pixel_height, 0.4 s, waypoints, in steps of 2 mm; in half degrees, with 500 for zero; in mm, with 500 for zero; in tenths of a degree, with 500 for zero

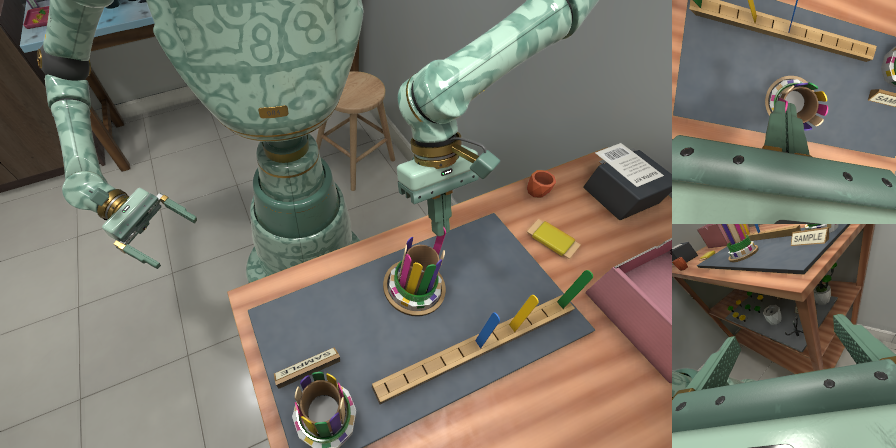R -365 648 440, 85 33 -41, -45 6 -89, 110. L 152 505 359, 16 92 -35, -92 1 -40, 0. Base. Camera 1495, -3 81 59, 100 4 0

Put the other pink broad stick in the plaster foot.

R172239423 L440230490499500501499
